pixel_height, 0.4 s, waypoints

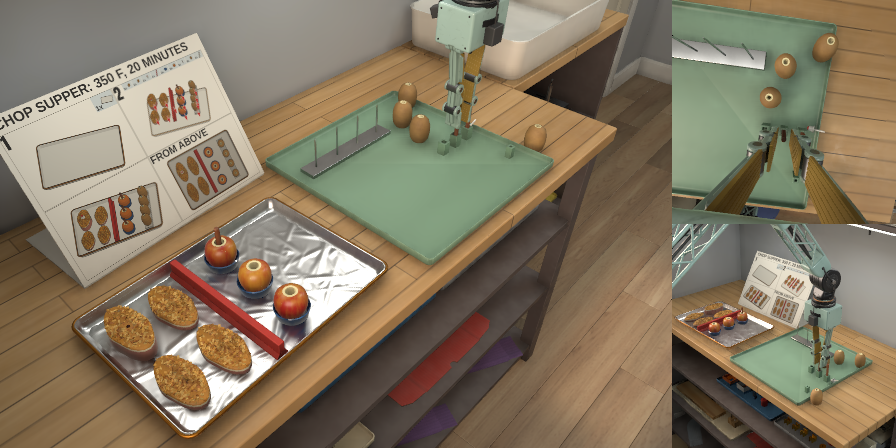R 252 644 1112, 0 100 0, 70 0 71, 24. Camera 728, -1 65 76, 100 1 0

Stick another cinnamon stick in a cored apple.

R458112084500500500477
